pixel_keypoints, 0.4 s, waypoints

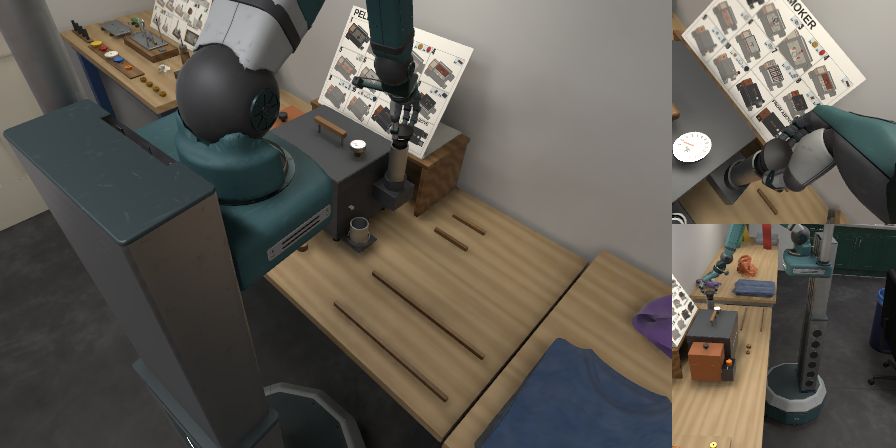R 161 -234 1076, -1 71 70, 54 -58 60, 49, tips 15 14 124, 21 78 125, 4 78 126. Base. Camera 1658, 1 -71 -70

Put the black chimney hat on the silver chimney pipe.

R570290504559366508568351499t501519497i499487498m500493499 B500500500
